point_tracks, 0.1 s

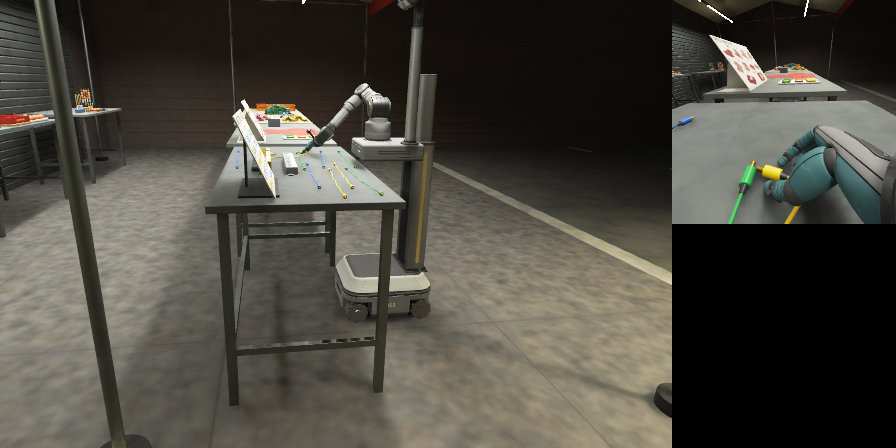R -188 -415 2493, -74 61 29, 12 -30 95, 13, tips 13 21 105, 13 57 105, 5 37 63. Base. Camera 1203, 2 -95 -31
0: (317.6, 137.1, 2.458)
1: (301.9, 151.3, 2.477)
2: (303.0, 150.5, 2.508)
3: (0.013, 0.021, 0.105)
4: (0.013, 0.057, 0.105)
5: (0.005, 0.037, 0.063)
base: (0.000, 0.000, 0.000)

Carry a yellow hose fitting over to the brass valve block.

0: (317.6, 137.2, 2.459)
1: (302.0, 151.4, 2.480)
2: (302.9, 150.7, 2.506)
3: (0.012, 0.026, 0.105)
4: (0.013, 0.053, 0.105)
5: (0.006, 0.037, 0.062)
